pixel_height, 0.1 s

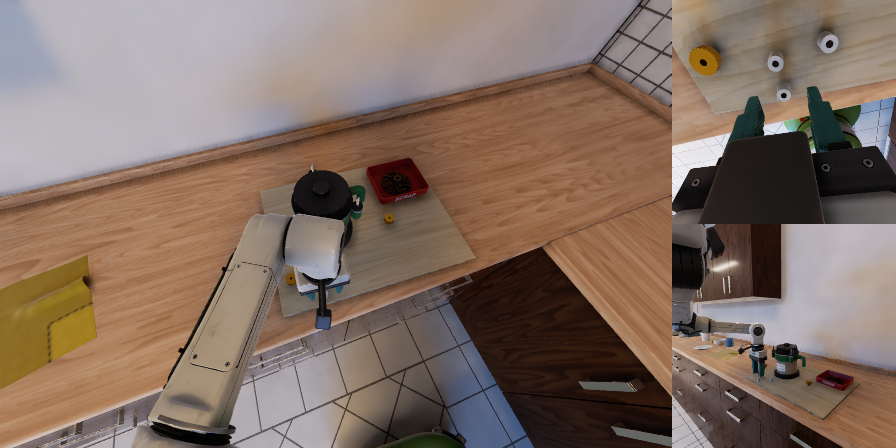R -25 542 161, 0 100 0, 97 0 25, 48. Base. Head -14 59. Camera 600, 0 86 52, 100 0 0

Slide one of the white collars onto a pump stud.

R323289054 B500500500 E500500
